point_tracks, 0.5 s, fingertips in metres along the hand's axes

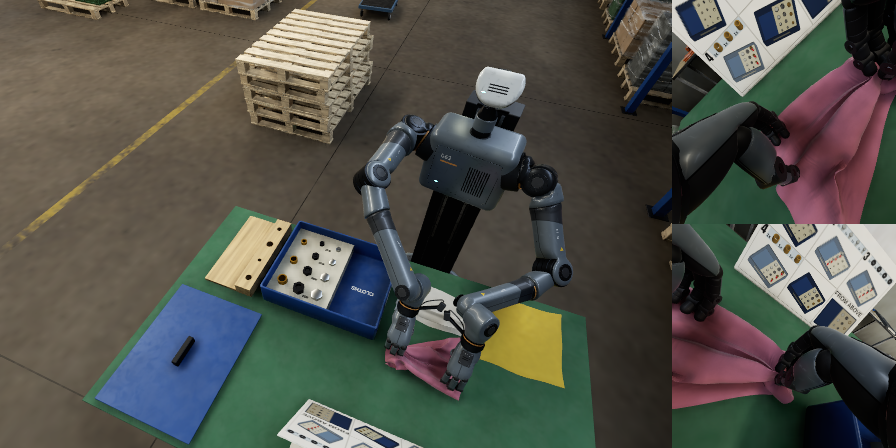R 198 385 1135, -3 66 75, -43 67 -60, 0, tips 17 43 124, 25 58 124, 6 53 126, -13 49 121. L 349 449 1113, 3 54 84, 42 -77 48, 44, tips 17 -17 124, 26 -78 124, 6 -76 125, -15 -77 121. Base. Camera 1985, 3 -65 -76
0: (404.8, 329.3, 1.045)
1: (399.1, 343.2, 1.141)
2: (397.0, 348.8, 1.129)
3 thumb: (0.017, 0.043, 0.124)
4 index: (0.025, 0.058, 0.124)
5 middle: (0.006, 0.053, 0.126)
6 ring: (-0.013, 0.049, 0.121)
10: (458.5, 360.4, 1.012)
11: (451.4, 359.4, 1.128)
12: (445.9, 379.3, 1.097)
13 thumb: (0.017, -0.017, 0.124)
14 index: (0.026, -0.078, 0.124)
15 middle: (0.006, -0.076, 0.125)
16 ring: (-0.015, -0.077, 0.121)
base: (0.000, 0.000, 0.000)

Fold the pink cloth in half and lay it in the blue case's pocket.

0: (404.6, 330.0, 1.045)
1: (399.0, 343.7, 1.141)
2: (396.8, 349.4, 1.129)
3 thumb: (0.018, 0.055, 0.120)
4 index: (0.024, 0.054, 0.123)
5 middle: (0.006, 0.048, 0.123)
10: (458.8, 359.6, 1.013)
11: (451.9, 358.4, 1.130)
12: (445.9, 380.0, 1.096)
14 index: (0.027, -0.085, 0.126)
15 middle: (0.006, -0.080, 0.126)
16 ring: (-0.015, -0.076, 0.121)
